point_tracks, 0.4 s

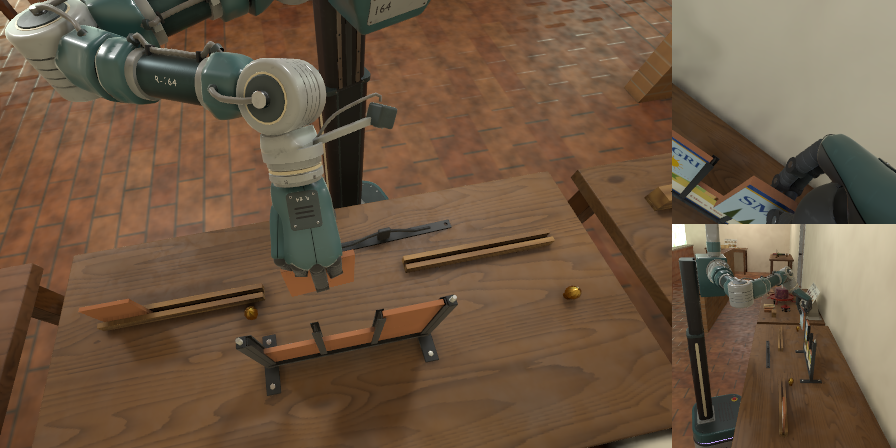R -17 56 458, 1 52 86, 18 84 -51, 4, tips 15 35 124, 25 53 126, 7 55 125, -10 42 56, -22 42 51. Base. Camera 775, -3 -50 -87
0: (317.4, 217.7, 0.356)
1: (321.2, 256.8, 0.464)
2: (324.1, 272.8, 0.452)
3: (0.015, 0.035, 0.124)
4: (0.025, 0.053, 0.126)
5: (0.007, 0.055, 0.125)
6: (-0.010, 0.042, 0.056)
7: (-0.022, 0.042, 0.051)
base: (0.000, 0.000, 0.000)

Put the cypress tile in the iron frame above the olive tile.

0: (254.2, 255.0, 0.333)
1: (273.7, 289.1, 0.440)
2: (275.1, 303.9, 0.430)
3: (0.017, 0.053, 0.118)
4: (0.022, 0.045, 0.122)
5: (0.006, 0.047, 0.121)
7: (-0.021, 0.041, 0.052)
